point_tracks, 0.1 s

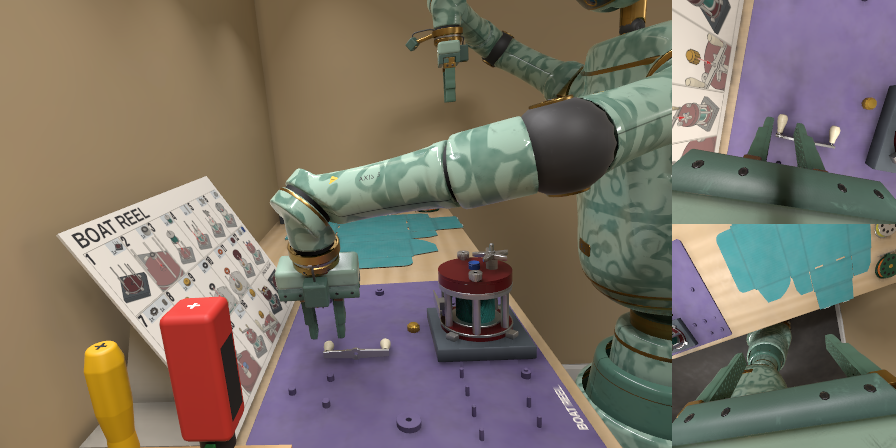R 274 -306 1069, 10 97 24, 19 -25 95, 110. L -13 156 662, 11 87 49, 99 -7 -11, 30. Base. Camera 358, -10 -97 -24
0: (446.8, 43.1, 1.041)
1: (450.0, 95.6, 1.008)
2: (447.4, 96.5, 1.131)
10: (315.5, 261.3, 0.604)
11: (342.9, 326.8, 0.659)
12: (310.1, 328.3, 0.665)
base: (0.000, 0.000, 0.000)

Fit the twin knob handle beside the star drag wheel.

0: (446.7, 43.3, 1.041)
1: (449.9, 95.7, 1.008)
2: (447.3, 96.6, 1.132)
10: (323.4, 244.9, 0.637)
11: (361.9, 319.1, 0.662)
12: (303.0, 322.0, 0.673)
